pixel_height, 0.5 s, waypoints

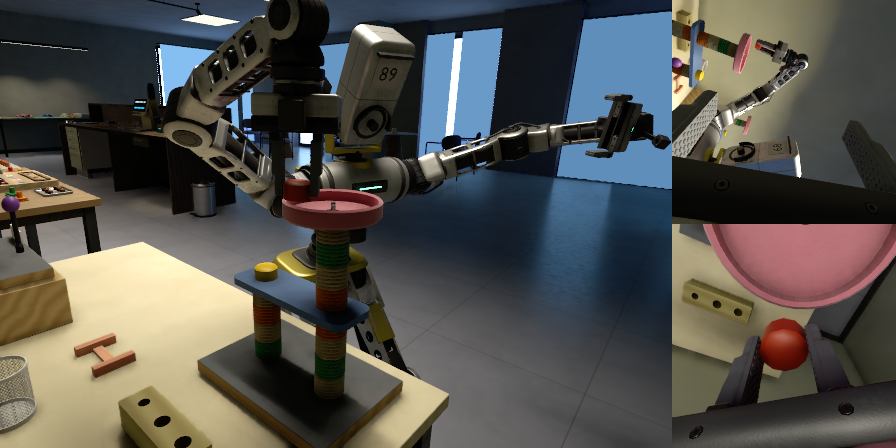R -51 109 554, -1 100 -1, 100 1 -10, 37. L 586 34 930, -81 -2 -59, 10 -99 -10, 110. Base. Camera 533, 1 28 96, 100 -2 0

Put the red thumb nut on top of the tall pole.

R334184415501479499490 L601125499 B500500500
